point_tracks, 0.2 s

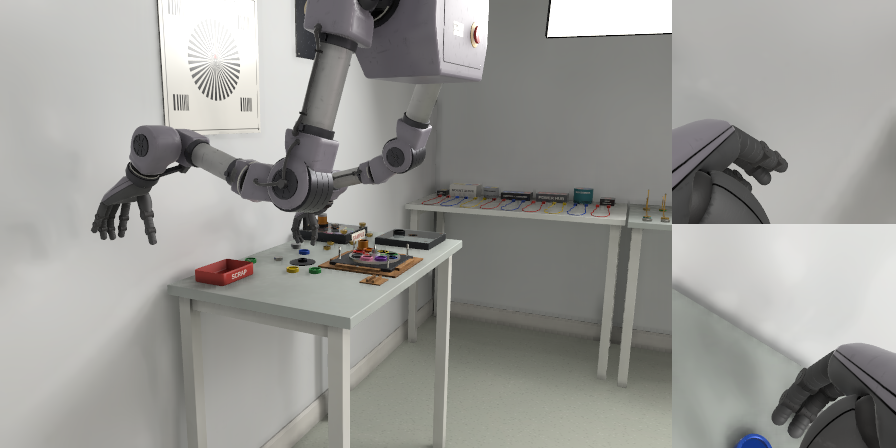R -98 53 1806, 0 98 19, -79 -11 60, 41, tips 15 18 125, 23 75 125, 5 75 125, -11 40 66, -27 37 59. L -429 26 1178, 0 98 19, 84 10 -53, 96, tips 15 12 123, 26 -105 124, 5 -106 125, -16 -106 122, -40 -102 103. Base. Camera 434, 0 -98 -19
0: (304.6, 202.8, 1.783)
1: (312.1, 240.5, 1.787)
2: (297.9, 238.0, 1.824)
3: (0.015, 0.018, 0.125)
4: (0.023, 0.075, 0.125)
5: (0.005, 0.075, 0.125)
6: (-0.011, 0.040, 0.066)
7: (-0.027, 0.037, 0.059)
10: (129.0, 178.8, 1.156)
11: (151.2, 238.2, 1.147)
12: (115.9, 232.1, 1.209)
13: (0.015, 0.012, 0.123)
14: (0.026, -0.105, 0.124)
15: (0.005, -0.106, 0.125)
16: (-0.016, -0.106, 0.122)
17: (-0.040, -0.102, 0.103)
base: (0.000, 0.000, 0.000)

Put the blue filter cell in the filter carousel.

0: (302.1, 205.1, 1.782)
1: (309.6, 242.8, 1.786)
2: (295.5, 240.2, 1.824)
3: (0.015, 0.018, 0.124)
5: (0.005, 0.074, 0.125)
10: (129.1, 178.9, 1.156)
11: (151.4, 238.2, 1.147)
12: (116.1, 232.2, 1.209)
